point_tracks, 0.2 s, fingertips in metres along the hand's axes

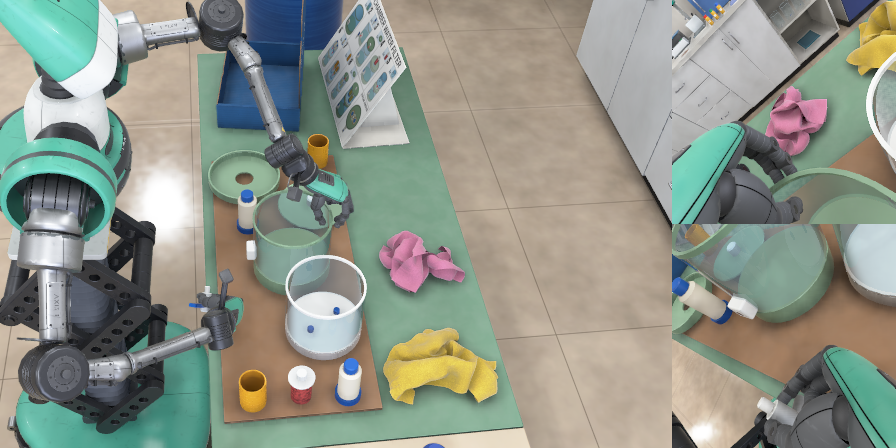R -280 161 1851, -67 -18 72, 73 5 69, 7, tips 17 31 124, 15 62 125, 7 45 62, -10 43 56, -22 42 51. L -13 -8 1896, -5 68 73, -100 1 -8, 17, tips 15 -31 124, 24 -62 125, 6 -63 125, -10 -40 66, -21 -39 59. Base. Camera 1536, 5 -69 -72
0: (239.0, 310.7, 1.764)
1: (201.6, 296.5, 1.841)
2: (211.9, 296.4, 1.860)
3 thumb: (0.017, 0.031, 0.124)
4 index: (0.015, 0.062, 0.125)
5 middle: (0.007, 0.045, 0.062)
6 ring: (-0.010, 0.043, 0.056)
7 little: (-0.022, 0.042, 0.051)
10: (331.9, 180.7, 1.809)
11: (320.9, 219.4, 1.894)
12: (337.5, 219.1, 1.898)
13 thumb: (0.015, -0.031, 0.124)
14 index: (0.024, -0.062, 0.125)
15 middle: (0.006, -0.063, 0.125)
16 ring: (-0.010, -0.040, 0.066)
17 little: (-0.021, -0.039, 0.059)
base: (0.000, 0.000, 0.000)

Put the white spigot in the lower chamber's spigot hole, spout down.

0: (237.7, 310.4, 1.776)
1: (204.4, 289.6, 1.856)
2: (211.8, 290.8, 1.870)
3 thumb: (0.018, 0.049, 0.118)
4 index: (0.018, 0.045, 0.119)
5 middle: (0.007, 0.045, 0.063)
6 ring: (-0.010, 0.044, 0.056)
10: (331.8, 180.7, 1.808)
11: (320.8, 219.3, 1.894)
12: (337.4, 219.1, 1.898)
13 thumb: (0.015, -0.030, 0.124)
14 index: (0.024, -0.063, 0.126)
15 middle: (0.006, -0.063, 0.126)
17 little: (-0.021, -0.038, 0.060)
